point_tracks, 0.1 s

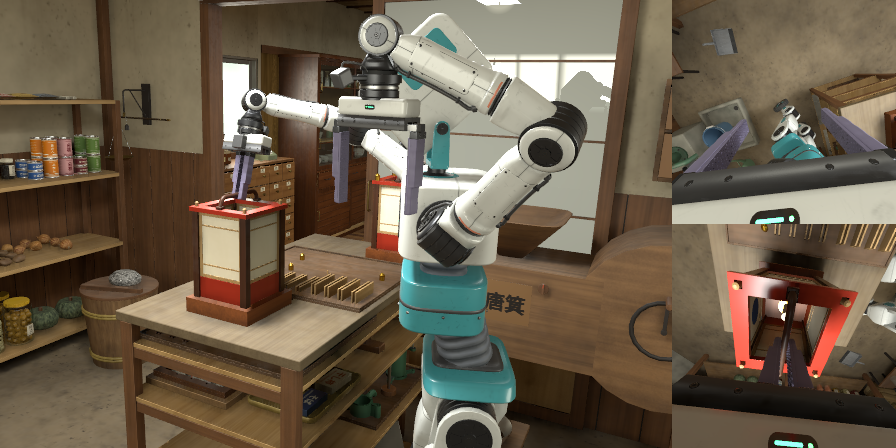R -263 -79 1596, -15 99 -1, 87 13 -47, 11. L 63 -38 965, -3 97 22, -78 -16 60, 128. Base. Camera 604, 3 -98 -22
0: (245.0, 150.6, 1.597)
1: (233.7, 193.5, 1.603)
2: (242.7, 194.7, 1.588)
10: (376.7, 126.0, 0.939)
11: (338.1, 193.9, 1.010)
12: (412.4, 206.2, 0.921)
base: (0.000, 0.000, 0.000)

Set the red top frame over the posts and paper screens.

0: (245.1, 150.5, 1.597)
1: (231.5, 193.2, 1.606)
2: (245.0, 195.0, 1.585)
